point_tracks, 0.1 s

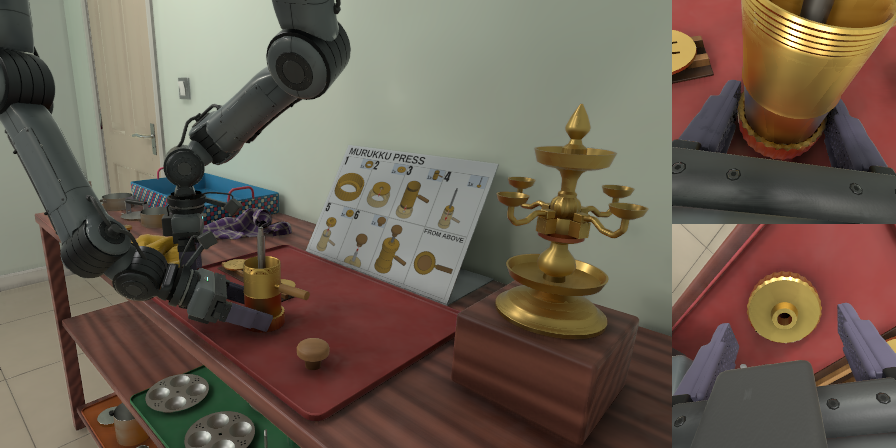R -282 93 901, -2 96 28, -21 -28 94, 91. L -132 153 807, 87 35 34, 25 27 -93, 73. Base. Camera 401, 1 -96 -28
0: (186.7, 211.0, 0.867)
1: (188.7, 281.3, 0.848)
2: (193.7, 260.1, 0.953)
10: (193.3, 289.0, 0.767)
11: (262.6, 322.1, 0.764)
12: (257.4, 298.3, 0.851)
base: (0.000, 0.000, 0.000)

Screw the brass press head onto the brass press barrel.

0: (187.2, 216.2, 0.869)
1: (189.2, 286.5, 0.850)
2: (194.2, 264.8, 0.955)
10: (193.8, 289.0, 0.766)
11: (262.7, 321.0, 0.768)
12: (258.2, 299.7, 0.845)
